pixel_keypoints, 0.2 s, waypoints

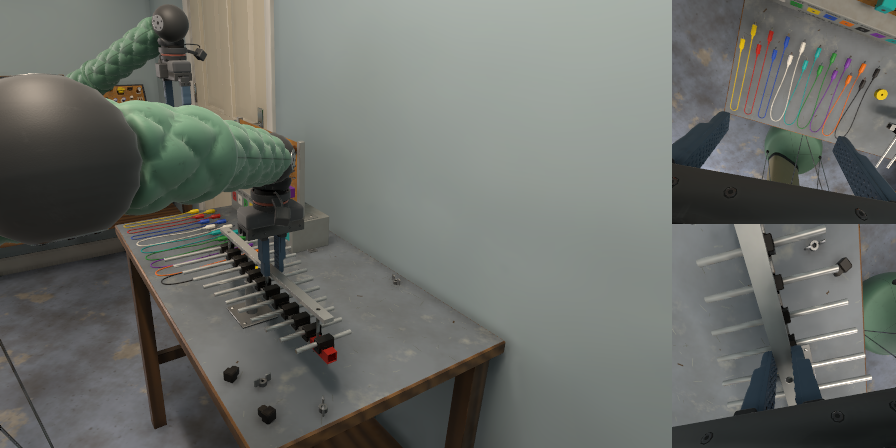R -119 81 903, -3 93 37, -84 18 -52, 17. L -423 -313 1294, -3 93 38, 61 32 -72, 110. Camera 577, 3 -93 -38

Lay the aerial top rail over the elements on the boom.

R434478501441565496431569506 L338255500352330500334320500
